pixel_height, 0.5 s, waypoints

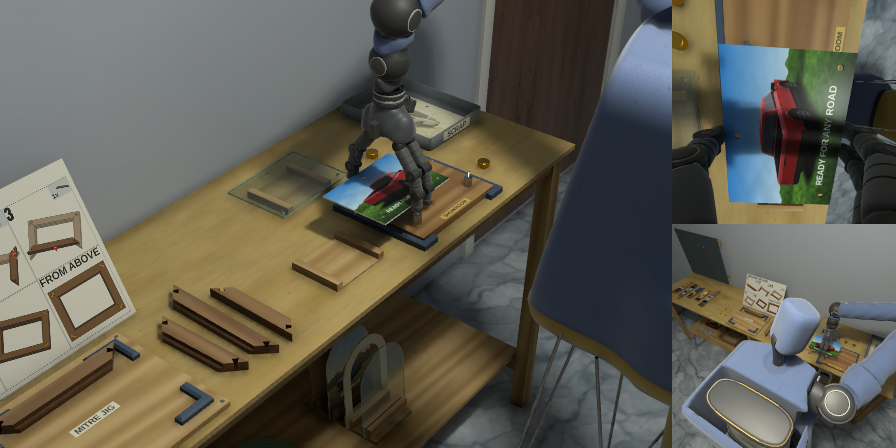R 103 1154 1836, 1 100 -2, 77 -2 -63, 144, tips 0 -84 177, 15 83 178, -15 83 179. Base. Camera 1253, 0 56 83, 100 0 0

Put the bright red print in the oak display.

R417165090500500499485t500519504i500484503m500485503 B500500500
